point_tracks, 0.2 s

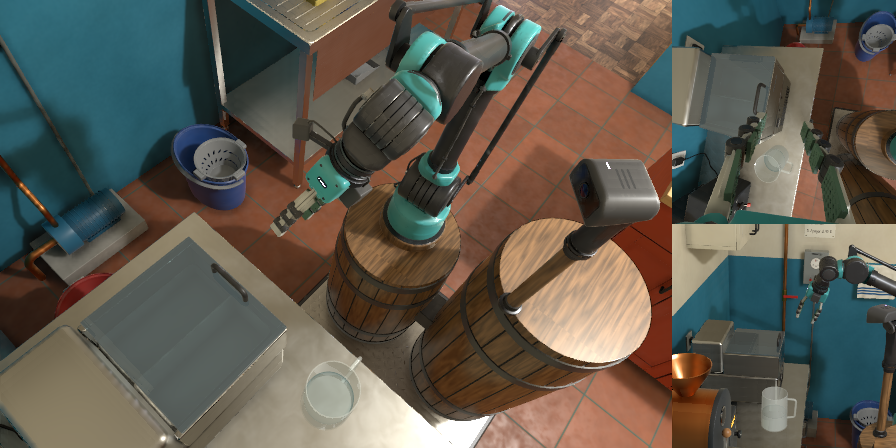R -65 -11 762, -53 45 72, 60 -40 69, 54. Camera 1066, 11 -50 -86
0: (333.8, 177.0, 0.675)
1: (278.7, 225.4, 0.736)
2: (308.9, 207.2, 0.787)

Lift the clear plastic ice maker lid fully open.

0: (302.4, 189.3, 0.691)
1: (255.8, 244.0, 0.747)
2: (286.2, 225.2, 0.800)
